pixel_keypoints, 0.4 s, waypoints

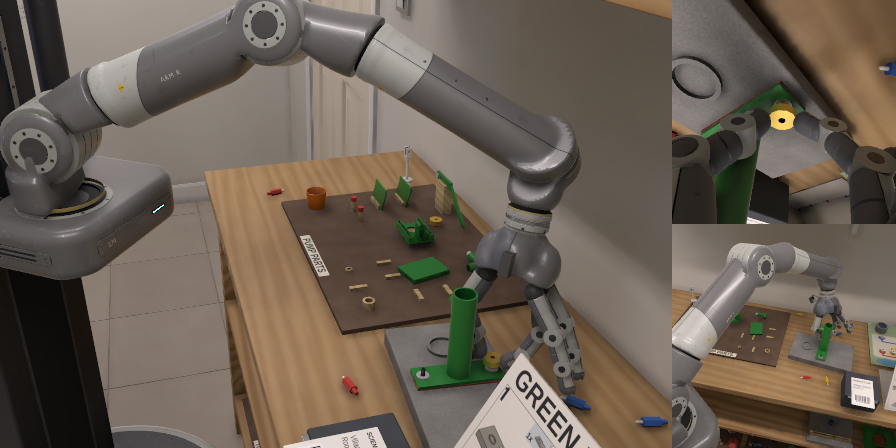R 223 175 982, -17 96 23, 85 26 -45, 19, tips 0 -24 176, 30 105 171, 0 19 178, -30 106 171. Camera 675, 0 -89 -46

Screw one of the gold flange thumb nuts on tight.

R690582483653685501663702498t500508497i500492504m500488495r500491505
